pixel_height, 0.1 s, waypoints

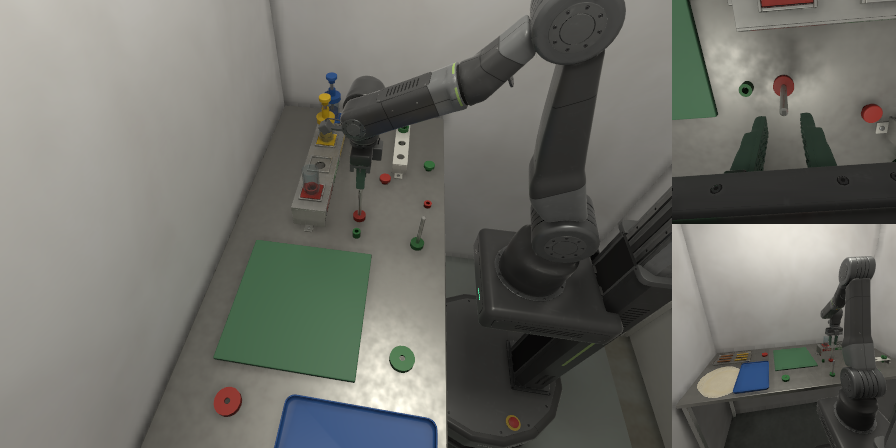R 50 670 673, 0 100 0, 15 0 99, 31. Base. Camera 824, -2 78 62, 100 2 0

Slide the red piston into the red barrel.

R359190109499502500500 B500500500
